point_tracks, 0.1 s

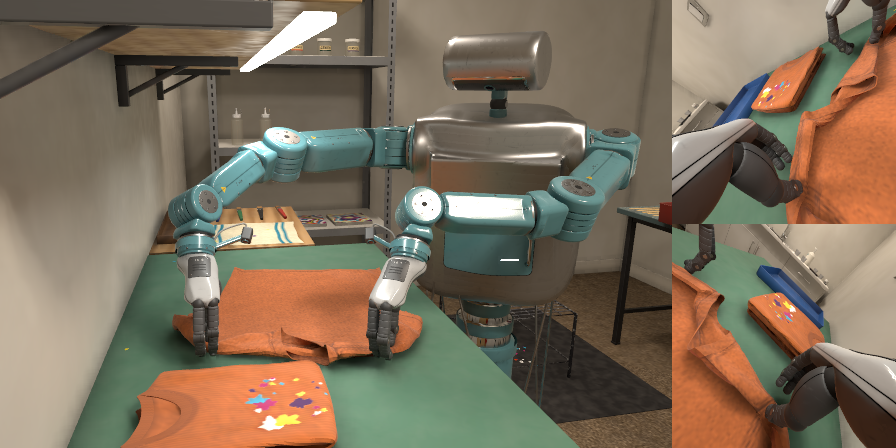R -201 187 861, 0 97 23, 19 23 -96, 27, tips 15 26 124, 21 68 125, 4 67 125. L 78 189 855, -1 97 24, 41 -21 89, 26, tips 15 -26 124, 21 -68 125, 4 -68 125. Base. Camera 414, 0 -97 -24
0: (203.7, 268.6, 0.833)
1: (208.8, 334.6, 0.883)
2: (207.8, 347.4, 0.839)
3: (0.015, 0.026, 0.124)
4: (0.021, 0.068, 0.125)
5: (0.004, 0.067, 0.125)
10: (387.0, 270.9, 0.827)
11: (389.6, 337.6, 0.876)
12: (380.0, 349.7, 0.835)
13: (0.015, -0.026, 0.124)
14: (0.021, -0.068, 0.125)
15: (0.004, -0.068, 0.125)
base: (0.000, 0.000, 0.000)

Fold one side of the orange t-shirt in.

0: (205.4, 268.9, 0.833)
1: (209.8, 337.2, 0.878)
2: (209.3, 348.7, 0.833)
5: (0.004, 0.068, 0.125)
10: (386.7, 271.3, 0.826)
11: (387.8, 340.5, 0.869)
12: (377.7, 351.1, 0.827)
15: (0.004, -0.069, 0.125)
